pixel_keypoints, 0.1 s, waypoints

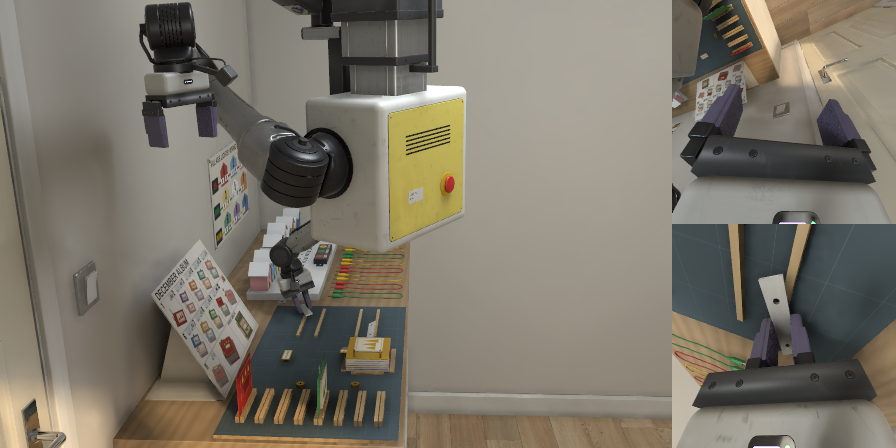R -95 242 2189, 30 93 23, -92 35 -20, 19. L -252 -148 1228, 7 96 27, -62 25 -74, 94. Base. Camera 855, -3 -96 -27

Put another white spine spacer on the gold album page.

R455565497471618496465621498 L339256500 B500500500
